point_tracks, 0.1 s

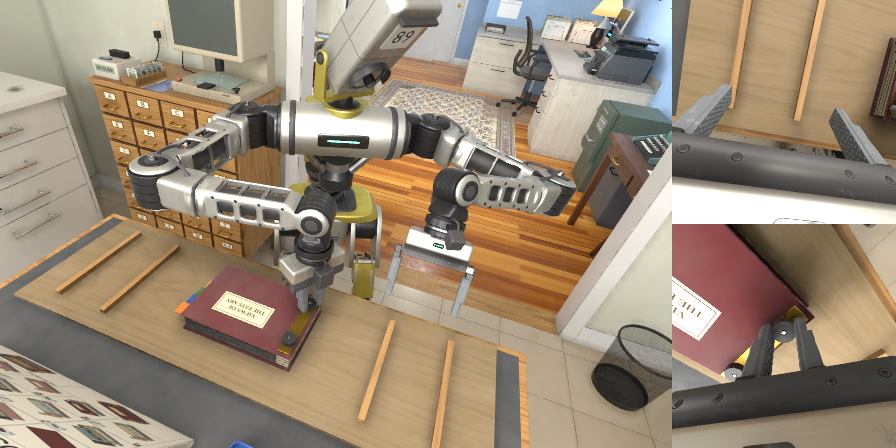R -50 151 731, -9 80 59, 80 -30 52, 24. L 157 135 682, -24 95 19, -93 -28 24, 110. Base. Camera 626, 9 -80 -59
0: (312.4, 254.2, 0.661)
1: (299.7, 305.0, 0.720)
2: (318.4, 295.8, 0.743)
10: (440.1, 235.0, 0.658)
11: (386.7, 285.8, 0.697)
12: (456.7, 309.2, 0.666)
base: (0.000, 0.000, 0.000)

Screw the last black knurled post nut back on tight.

0: (312.3, 254.1, 0.661)
1: (304.0, 300.5, 0.730)
2: (314.2, 300.1, 0.733)
10: (440.1, 235.1, 0.659)
11: (386.7, 285.8, 0.698)
12: (456.7, 309.2, 0.666)
